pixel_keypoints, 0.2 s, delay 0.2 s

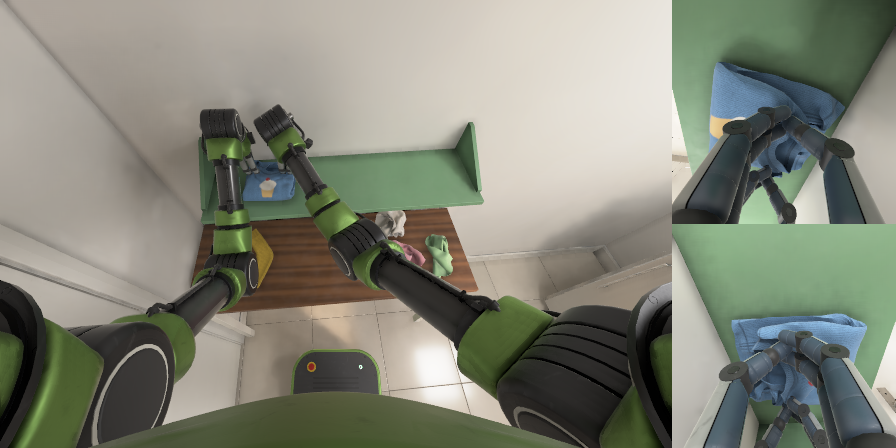R -158 -180 814, -6 49 87, 5 87 -49, 0, tips 0 0 144, 12 3 146, -12 1 146. L -267 -177 805, 5 49 87, -23 -84 48, 0, tips 0 7 146, 12 -1 147, -12 -4 148. Base. Camera 1830, 0 -52 -85

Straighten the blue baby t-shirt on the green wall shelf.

R446372498451412498451419499t500519488i500483490m500484490 L402372498417410502417421496t500476486i500519490m500521489
